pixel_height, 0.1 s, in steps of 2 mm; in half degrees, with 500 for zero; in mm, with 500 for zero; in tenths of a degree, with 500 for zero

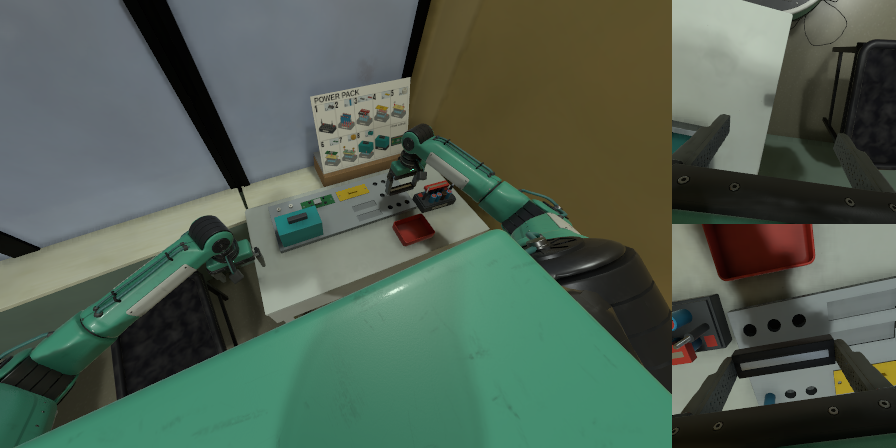R 246 628 584, 0 100 0, -94 0 -34, 100. L -284 648 261, 0 100 0, -91 0 -41, 110. Base. Camera 1493, 0 83 55, 100 0 0

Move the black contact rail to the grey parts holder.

R384190423500499501490 L242269423500500500500 B500500500
